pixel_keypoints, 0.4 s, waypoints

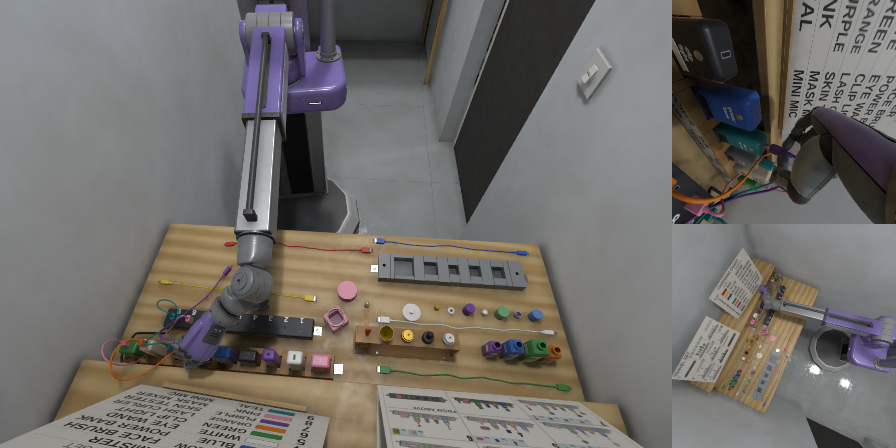R -337 272 732, -81 23 54, -10 85 -51, 0, tips 18 36 104, 19 59 105, 7 32 70, -8 29 64, -17 31 56. Base. Camera 891, -2 -55 -83

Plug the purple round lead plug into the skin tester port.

R383677505t500505497i501494495m500500500r499500498l501500501 B500501500
